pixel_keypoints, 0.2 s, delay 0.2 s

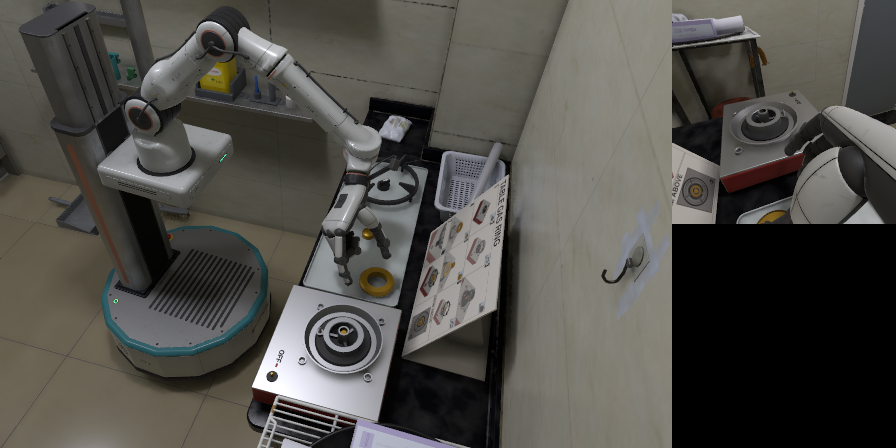R 74 99 1227, 38 89 24, -75 45 -48, 71, tips 21 3 177, 21 130 178, 9 62 105, -14 57 93, -30 55 84. Camera 1060, 3 -70 -71

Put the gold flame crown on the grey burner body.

R521479559552537541519556550t500500500i500500500m500500500r500500499l500500500
